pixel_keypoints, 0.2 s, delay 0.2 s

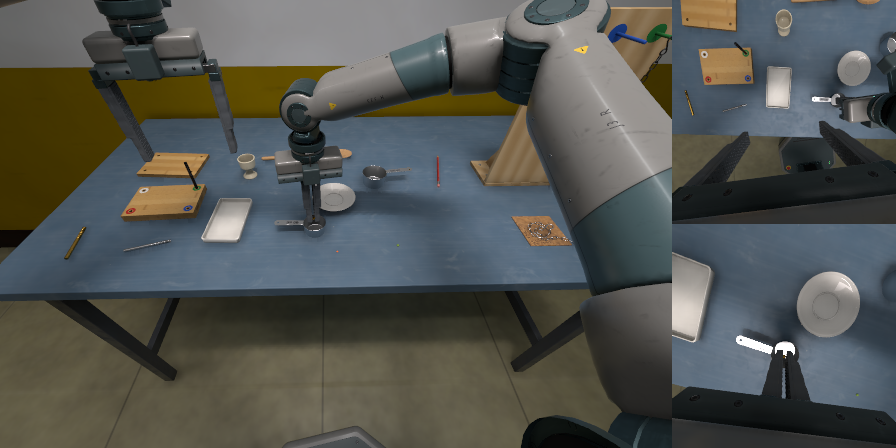R -54 -21 657, 0 70 71, 98 -14 14, 6. L -249 -130 475, 0 70 71, 98 -14 14, 128. Camera 509, 0 -70 -72

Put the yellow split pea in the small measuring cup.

R475440534471500529485497530 L323271500
